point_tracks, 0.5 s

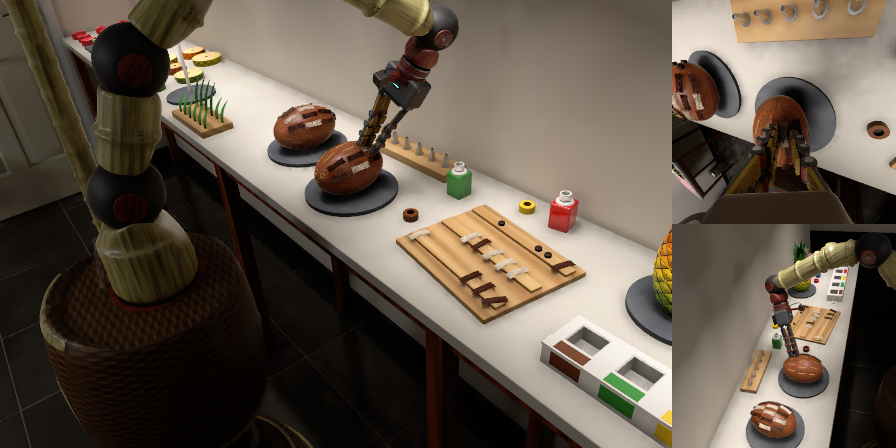R 78 -178 1219, -39 68 62, 59 71 -40, 18. Base. Camera 1510, -11 -83 -55
0: (396.5, 96.0, 1.144)
1: (365.7, 135.5, 1.226)
2: (376.4, 146.8, 1.211)
base: (0.000, 0.000, 0.000)

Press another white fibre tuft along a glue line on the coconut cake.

0: (404.3, 89.2, 1.111)
1: (374.5, 131.4, 1.195)
2: (386.9, 143.5, 1.177)
